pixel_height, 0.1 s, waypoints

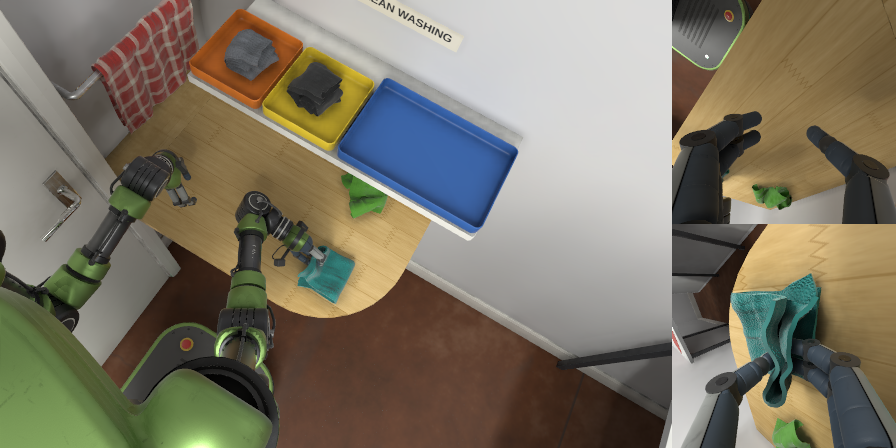R 88 1238 371, 54 80 -26, -70 60 39, 2, tips 0 -10 145, 12 9 145, -12 9 145. L -258 1151 532, 23 97 6, -17 -2 99, 50, tips 0 34 145, 12 -33 147, -12 -33 147. Base. Camera 1284, 11 93 36, 99 -11 0

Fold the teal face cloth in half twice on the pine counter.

R315261039501500501499t500512495i500493498m500493497 L187187133t500500500i500500500m500501500 B499500500
